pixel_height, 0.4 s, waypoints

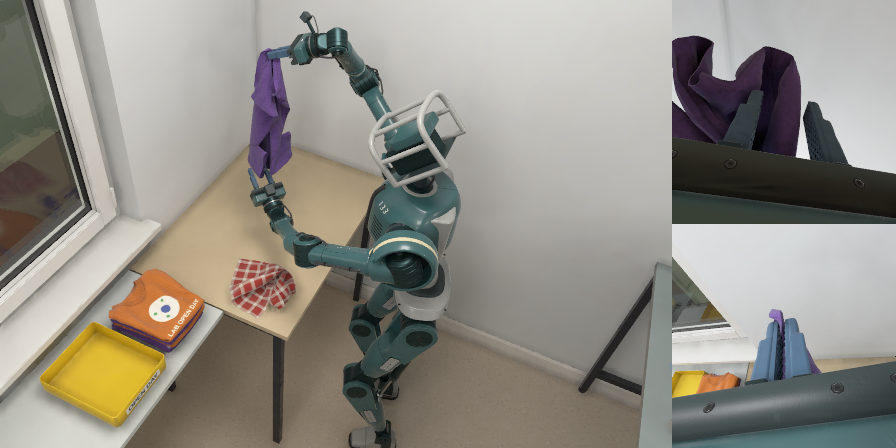R -120 941 1656, -90 38 22, 25 4 97, 5. L -171 1377 1638, -44 -45 78, -87 0 -49, 41. Base. Camera 1649, 5 70 71, 100 -7 0

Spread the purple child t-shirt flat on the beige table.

R272053709500500500501 L256166284500500500500 B500500500
